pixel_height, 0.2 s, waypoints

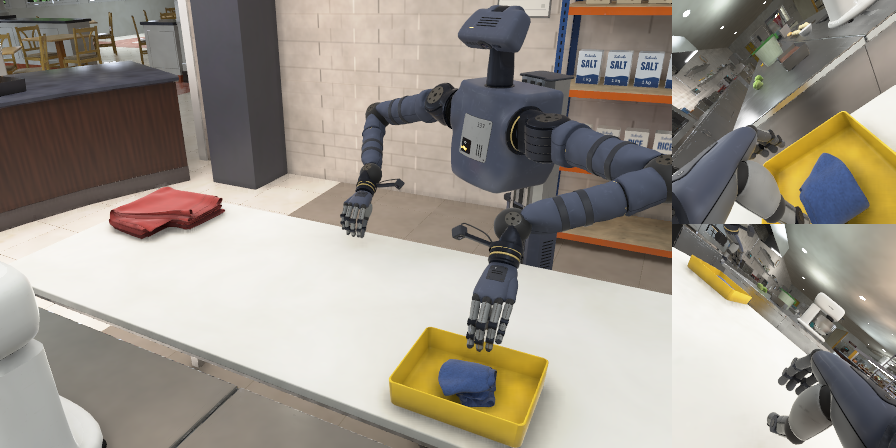R 46 727 1564, -15 88 -44, -29 -47 -84, 38, tips 15 20 124, 21 73 126, 4 73 125, -13 74 122, -28 76 109. L 257 646 918, -10 98 -19, 46 21 86, 92, tips 15 7 124, 21 -100 125, 4 -100 125, -13 -100 121, -28 -100 105. Base. Camera 783, -1 41 91, 100 4 0

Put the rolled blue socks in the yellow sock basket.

R359232057500500500499t500500500i500500500m500500500l500500500 L478334129501498500500t500500500i500500500m500500500r500500501l500501500 B500500500
